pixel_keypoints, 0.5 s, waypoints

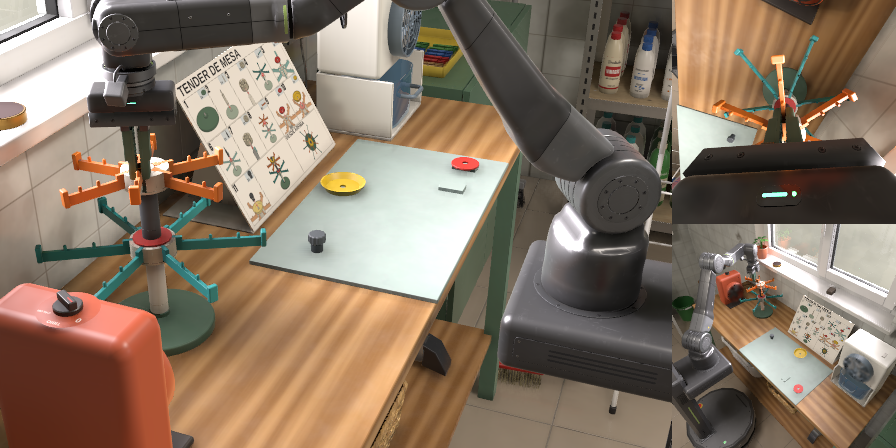R -270 -75 1291, -1 87 49, -100 4 -8, 5. Base. Camera 859, 1 -87 -49

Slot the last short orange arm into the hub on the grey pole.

R297307505313428504298429505 B500500500
